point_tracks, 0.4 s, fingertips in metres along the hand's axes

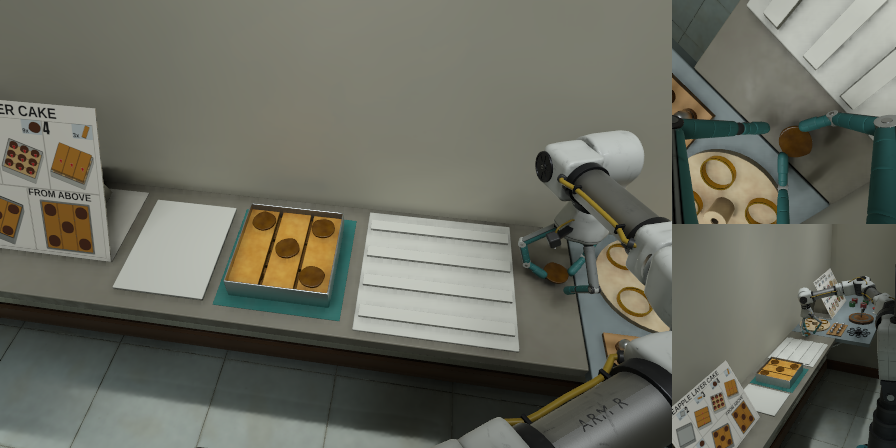R 419 118 947, 4 74 67, -10 -66 74, 45, tips 0 -28 173, 26 14 173, -26 13 174. Base. Camera 1610, -2 -64 -77
0: (574.5, 239.5, 0.867)
1: (564.3, 298.7, 0.923)
2: (549.5, 272.6, 0.972)
3 thumb: (0.000, -0.028, 0.173)
4 index: (0.026, 0.014, 0.173)
5 middle: (-0.026, 0.013, 0.174)
base: (0.000, 0.000, 0.000)

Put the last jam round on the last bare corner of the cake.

0: (573.1, 235.3, 0.858)
1: (560.7, 292.2, 0.920)
2: (549.6, 272.1, 0.957)
3 thumb: (0.000, -0.028, 0.172)
4 index: (0.023, 0.014, 0.172)
5 middle: (-0.023, 0.013, 0.172)
